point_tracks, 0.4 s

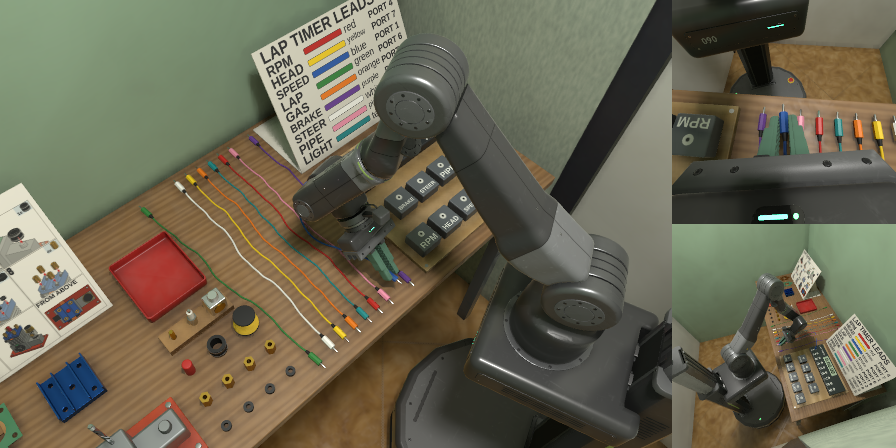R 107 96 1126, 50 80 34, -64 60 -48, 11. Base. Camera 1042, 1 -56 -83
0: (359.4, 223.0, 1.085)
1: (392.5, 265.4, 1.133)
2: (383.4, 275.2, 1.118)
base: (0.000, 0.000, 0.000)

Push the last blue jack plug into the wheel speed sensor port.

0: (398.7, 181.8, 1.005)
1: (402.7, 239.3, 1.061)
2: (398.1, 243.7, 1.045)
